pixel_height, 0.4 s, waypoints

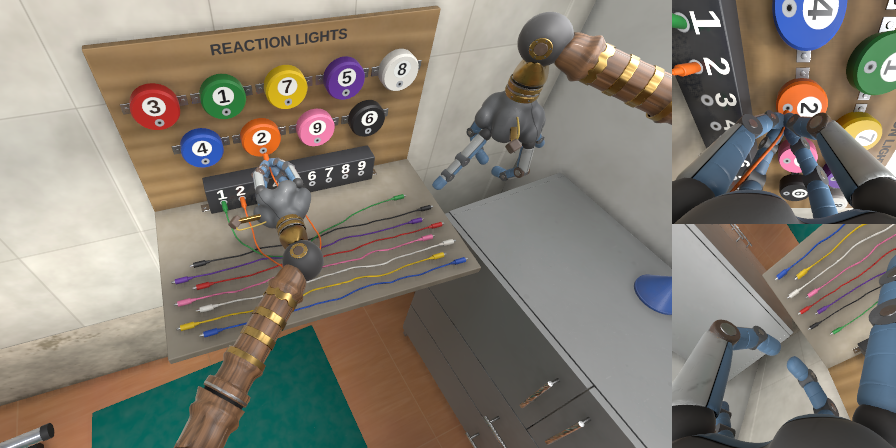R 356 587 663, 0 100 0, -49 0 87, 20, tips 0 -19 163, 144 0 159, 0 20 163, -146 0 157. L -133 669 730, -33 0 94, -67 -71 -23, 2, tips 0 9 179, 9 0 180, 0 -12 180, -12 0 179. Base. Camera 821, 3 77 64, 100 -4 0

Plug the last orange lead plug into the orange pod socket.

R488167234500500500501t500501499i502500498m500499500r501500501 L267165154501501500498t500492496i489500494m500511494r510500494 B500500500
